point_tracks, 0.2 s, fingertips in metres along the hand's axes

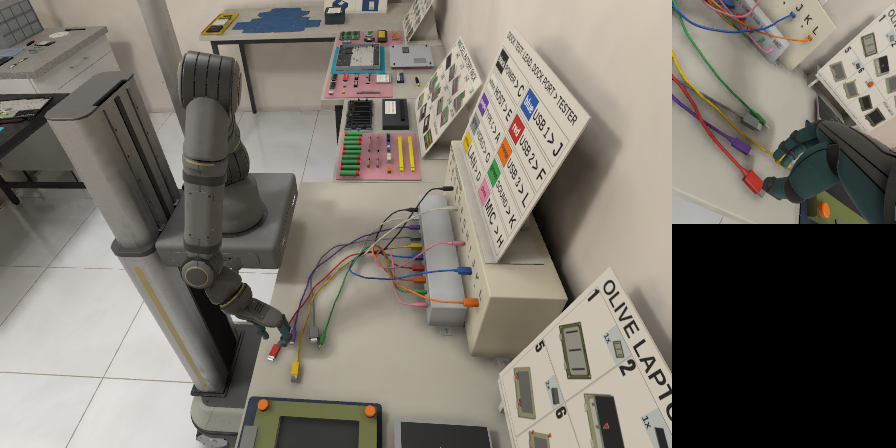R -128 232 828, 4 77 64, 95 17 -27, 23, tips 13 22 105, 20 57 105, 6 58 105. Base. Camera 776, -5 -74 -67
0: (263.5, 298.1, 0.752)
1: (263.1, 333.8, 0.834)
2: (281.9, 339.0, 0.823)
3 thumb: (0.013, 0.022, 0.105)
4 index: (0.020, 0.057, 0.105)
5 middle: (0.006, 0.058, 0.105)
base: (0.000, 0.000, 0.000)

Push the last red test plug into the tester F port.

0: (263.6, 298.3, 0.752)
1: (263.2, 333.9, 0.834)
2: (282.0, 339.3, 0.822)
5 middle: (0.005, 0.057, 0.105)
